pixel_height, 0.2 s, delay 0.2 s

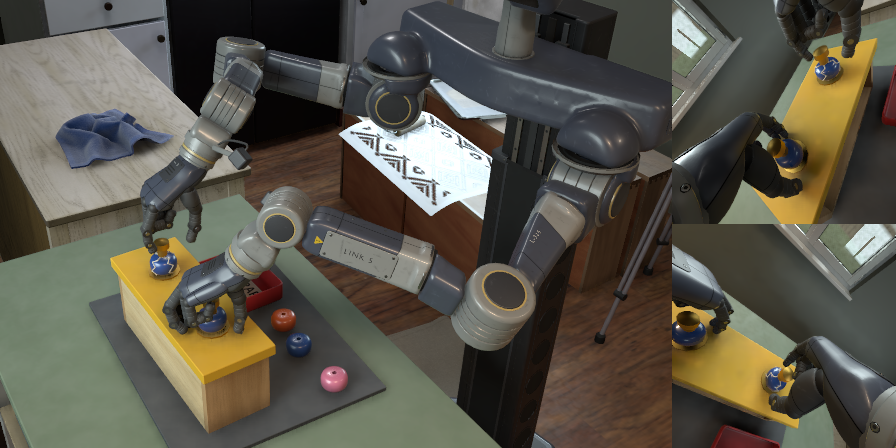R -241 756 1104, 0 100 0, -86 0 -52, 30, tips 15 17 124, 14 81 125, 6 43 74, -10 40 66, -21 39 59. L -165 805 957, -1 100 0, 100 1 -4, 67, tips 14 -5 124, 24 -86 125, 6 -87 125, -10 -40 64, -21 -39 58. Base. Camera 957, 2 54 84, 100 -3 0

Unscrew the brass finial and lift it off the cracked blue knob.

R161241198500500500498t500501500i501495500m500500499r500500500l499500500 L210331137500500499499t501498500i501499500m500499501r500500500l500500499 B500500500
